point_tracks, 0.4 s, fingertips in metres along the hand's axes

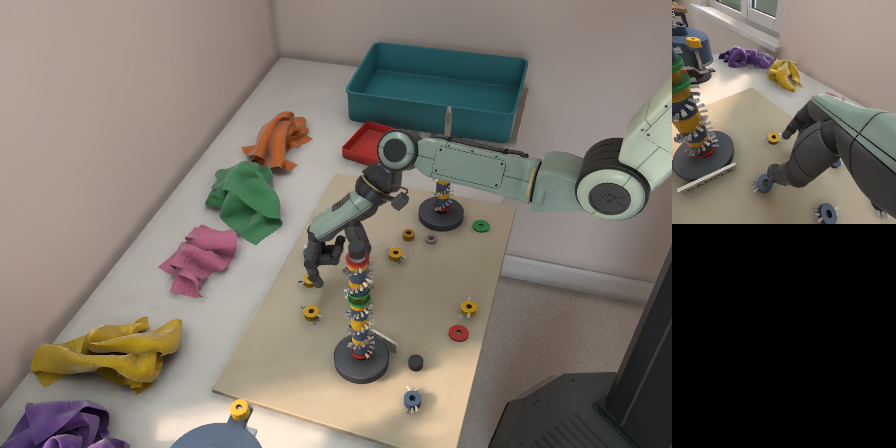R 3 99 1186, 6 92 38, -100 5 3, 33, tips 20 20 149, 20 92 150, 8 53 89, -13 48 80. Camera 960, -5 -73 -68
0: (332.7, 216.4, 1.140)
1: (351.2, 276.4, 1.185)
2: (322.3, 277.8, 1.187)
3 thumb: (0.020, 0.020, 0.149)
4 index: (0.020, 0.092, 0.150)
5 middle: (0.008, 0.053, 0.089)
6 ring: (-0.013, 0.048, 0.080)

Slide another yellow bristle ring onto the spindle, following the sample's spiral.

0: (305.6, 237.7, 1.145)
1: (326.6, 296.0, 1.190)
2: (297.7, 299.2, 1.188)
5 middle: (0.008, 0.053, 0.090)
